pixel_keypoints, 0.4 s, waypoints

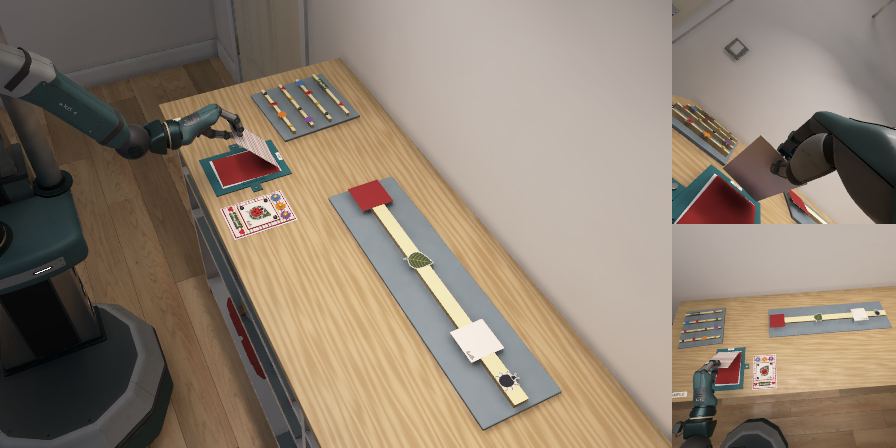R -233 -212 1496, 65 25 72, 63 -71 -32, 0, tips 15 40 124, 21 53 125, 4 52 125. Base. Camera 1063, 0 -68 -73

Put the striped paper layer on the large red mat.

R356345508394380509400367508t500498500i500502500m500502500 B500500499
